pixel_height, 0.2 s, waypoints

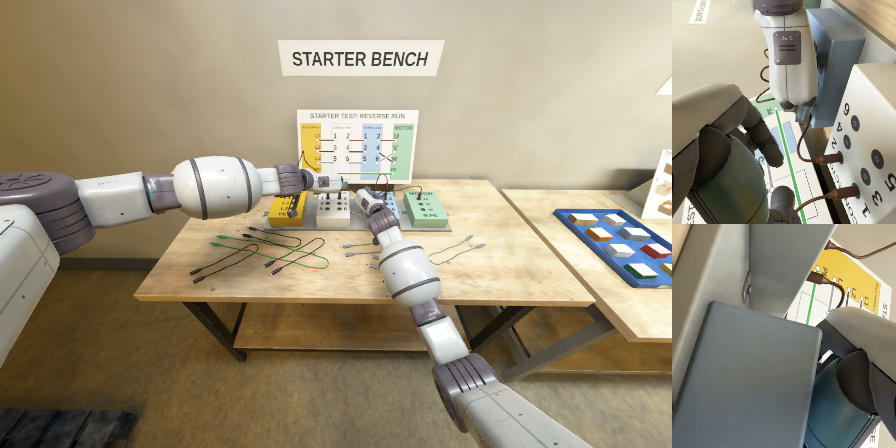R 162 543 767, 49 26 83, -82 -19 54, 0, tips 20 47 132, 27 70 135, 9 56 78. L -27 467 721, -2 54 84, -100 6 -6, 11, tips 24 -36 133, 26 -81 135, 9 -55 93. Base. Head 0 43. Camera 623, 0 68 73, 100 0 0

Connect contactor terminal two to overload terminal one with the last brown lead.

R374196065499500500501t508521487i505477485m500500500 L328184154500499500501t500500500m500500500 B500500500 E501500
